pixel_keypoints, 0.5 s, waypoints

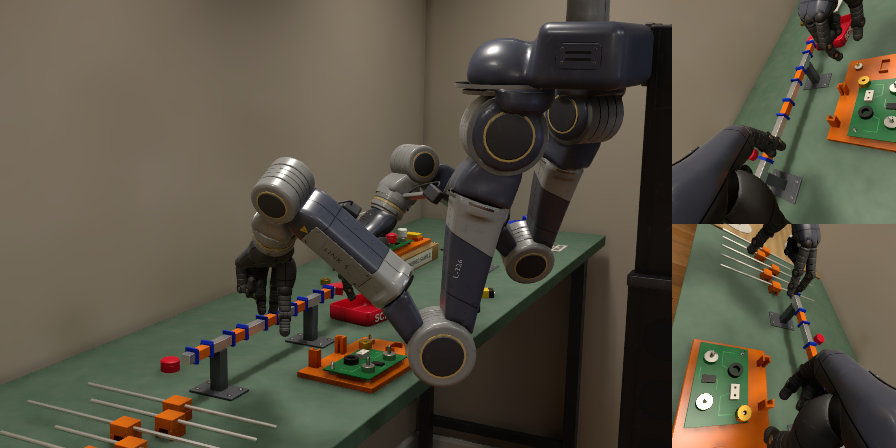R 48 113 1592, 2 98 18, -88 11 -46, 19, tips 15 23 125, 15 71 126, 7 44 73, -10 40 66, -22 40 58. L -89 136 1382, -1 98 19, 28 19 -94, 96, tips 15 11 124, 24 -104 125, 6 -105 125, -10 -40 66, -22 -39 60. Base. Camera 533, 1 -98 -19

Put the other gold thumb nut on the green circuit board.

R515459566526557562508558568t500500500i500500500m500500500r500500500l501499501 L439518500t500501500i500500500m500500500r500500500l500500500 B500500500
